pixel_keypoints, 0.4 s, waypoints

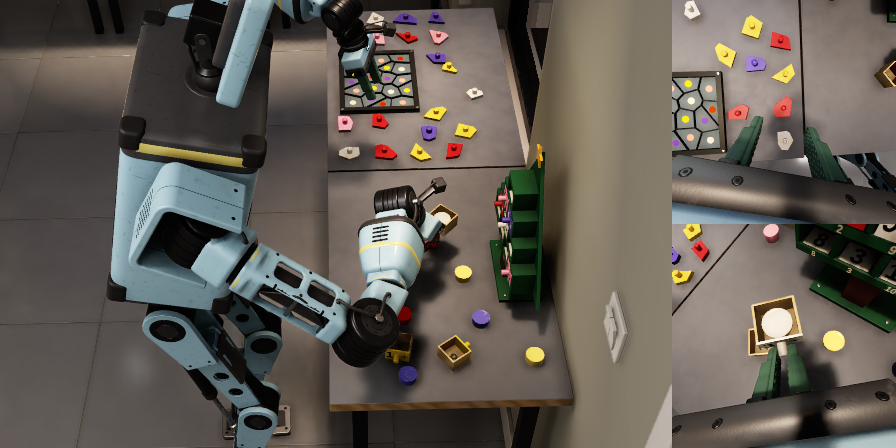R 200 12 2051, 40 23 89, 74 49 -46, 10. L 87 -318 2234, 35 69 63, -25 72 -65, 51. Base. Camera 1639, -3 -67 -74

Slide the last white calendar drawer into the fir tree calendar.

R575483503593502500601511500 L519232500
